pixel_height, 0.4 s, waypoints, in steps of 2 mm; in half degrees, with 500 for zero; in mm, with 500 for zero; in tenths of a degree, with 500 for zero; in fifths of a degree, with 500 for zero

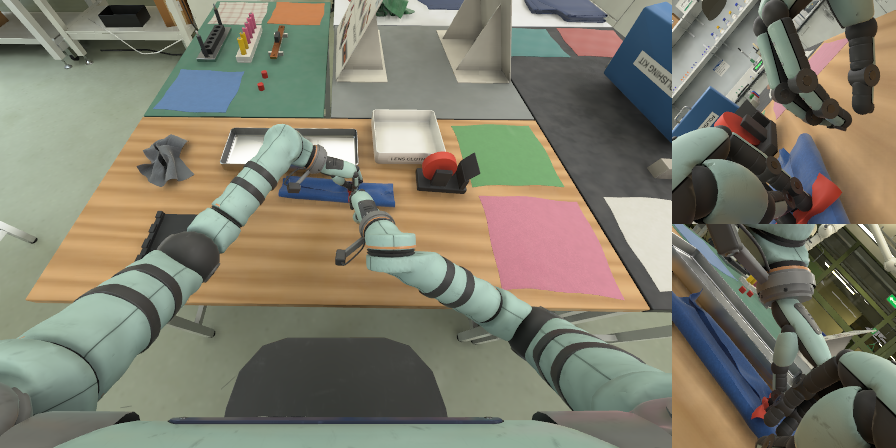R 45 482 324, -8 91 41, -16 -42 89, 7, tips 12 29 104, 18 49 105, 4 49 106. L 44 503 400, 34 94 0, -94 34 3, 0, tips 13 -46 102, 21 -39 104, 4 -35 101. Base. Head 0 52. Camera 1349, 0 86 51, 100 0 0

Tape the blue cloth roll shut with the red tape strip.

R354210433500500500499t500500500i500500500m500500500 L352191421502500500500t501484490i497515491m501505499 B500500500
